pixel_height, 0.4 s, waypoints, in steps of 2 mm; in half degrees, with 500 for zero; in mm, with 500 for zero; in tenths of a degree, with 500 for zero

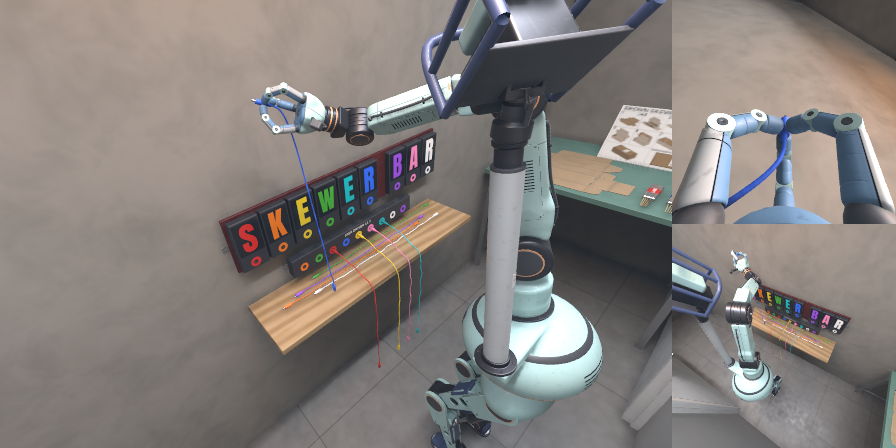R -188 155 734, -89 -39 -25, 19 -81 56, 7, tips 0 -10 131, 10 6 131, -11 7 132. Base. Camera 1661, -6 56 83, 99 10 0

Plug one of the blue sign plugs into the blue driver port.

R284100754497494492501t499517486i477488477m525486475 B500500500
